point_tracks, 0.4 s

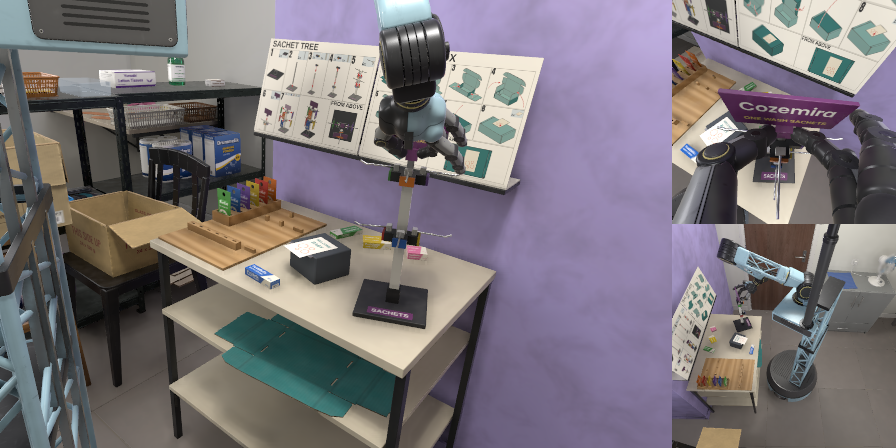R 152 -147 887, 16 33 93, 98 9 -20, 17, tips 0 -22 175, 30 94 177, 0 19 178, -30 94 176. Base. Camera 552, 7 -93 -37
0: (411.1, 115.7, 0.775)
1: (401.8, 148.8, 0.890)
2: (420.8, 149.8, 0.883)
3: (0.000, -0.022, 0.175)
4: (0.030, 0.094, 0.177)
5: (0.000, 0.019, 0.178)
6: (-0.030, 0.094, 0.176)
base: (0.000, 0.000, 0.000)

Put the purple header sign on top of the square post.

0: (410.7, 119.5, 0.778)
1: (405.3, 152.2, 0.891)
2: (416.6, 152.8, 0.887)
3: (0.000, 0.000, 0.166)
5: (0.000, -0.015, 0.161)
